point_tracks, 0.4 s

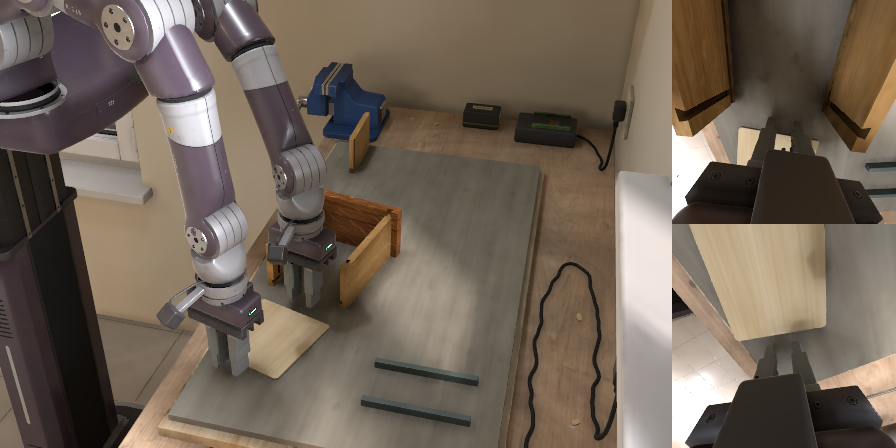R -150 193 1172, 1 84 54, 85 28 -46, 24. L -51 111 1304, 1 84 54, 85 28 -44, 24. Base. Camera 846, -1 -85 -53
0: (222.3, 291.5, 1.107)
1: (217.7, 353.3, 1.182)
2: (241.8, 364.1, 1.162)
10: (300.6, 229.3, 1.239)
11: (314.5, 297.2, 1.294)
12: (291.2, 288.4, 1.314)
base: (0.000, 0.000, 0.000)

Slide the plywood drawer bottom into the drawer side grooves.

0: (222.3, 293.1, 1.110)
1: (217.7, 354.7, 1.184)
2: (241.7, 365.5, 1.164)
10: (299.2, 230.8, 1.241)
11: (313.8, 298.6, 1.296)
12: (290.7, 289.8, 1.316)
